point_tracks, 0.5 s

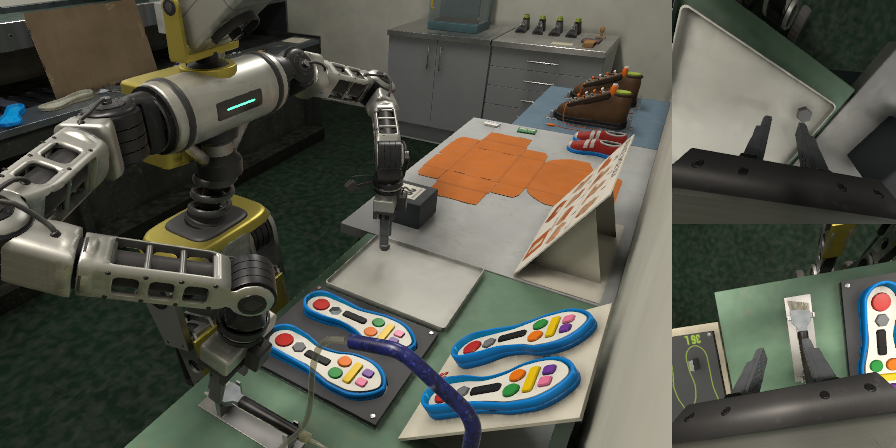R -159 233 760, -25 75 61, 48 -45 76, 50. L 120 27 1226, 1 86 50, 24 -49 84, 35. Base. Camera 1512, -1 -86 -51
0: (239.8, 328.5, 0.687)
1: (213.0, 395.4, 0.733)
2: (242.9, 363.6, 0.786)
10: (386.5, 189.8, 1.165)
11: (386.4, 228.7, 1.248)
12: (382.8, 240.2, 1.203)
base: (0.000, 0.000, 0.000)

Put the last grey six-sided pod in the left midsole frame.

0: (239.9, 328.3, 0.687)
1: (213.1, 395.2, 0.733)
2: (242.9, 363.4, 0.786)
10: (385.9, 187.1, 1.199)
11: (385.6, 224.9, 1.283)
12: (382.7, 236.2, 1.237)
